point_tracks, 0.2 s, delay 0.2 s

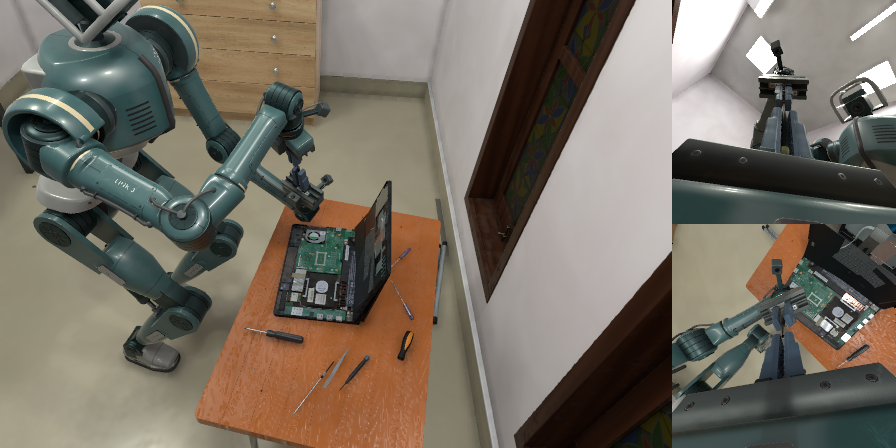R -98 -154 1097, 2 42 91, 67 67 -32, 4. L -93 -130 1159, -3 -42 -91, -79 -54 28, 9. Base. Camera 1069, 5 -70 -71
0: (287.9, 127.4, 0.988)
1: (290.3, 155.1, 1.101)
2: (296.8, 161.3, 1.093)
10: (302.6, 193.9, 1.268)
11: (293.6, 168.3, 1.163)
12: (302.4, 174.1, 1.155)
base: (0.000, 0.000, 0.000)

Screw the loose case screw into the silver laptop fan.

0: (287.7, 127.4, 0.990)
1: (289.9, 154.8, 1.103)
2: (296.8, 161.5, 1.095)
10: (302.5, 193.9, 1.268)
11: (294.8, 169.1, 1.162)
12: (301.1, 173.3, 1.156)
